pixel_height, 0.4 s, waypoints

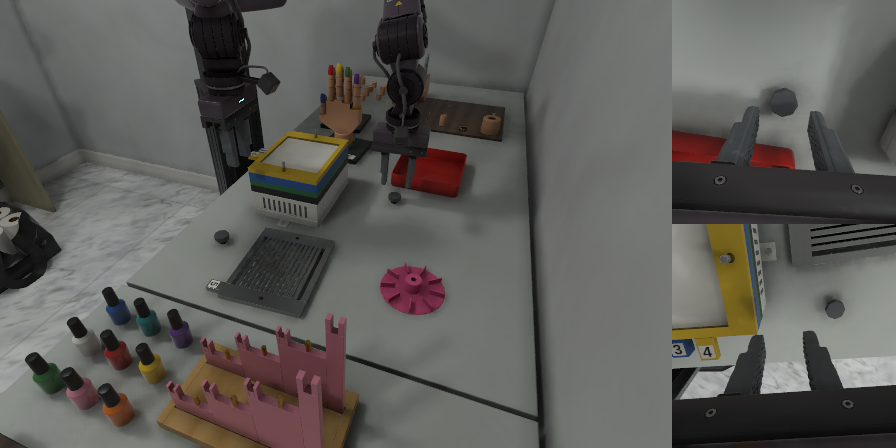R -184 336 645, 0 100 0, -33 0 -94, 32. L 132 436 719, 0 100 0, -96 0 26, 42. Base. Camera 495, 0 61 79, 100 0 0

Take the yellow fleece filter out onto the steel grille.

R251136159500495500500 L395179059500500500500 B500499500
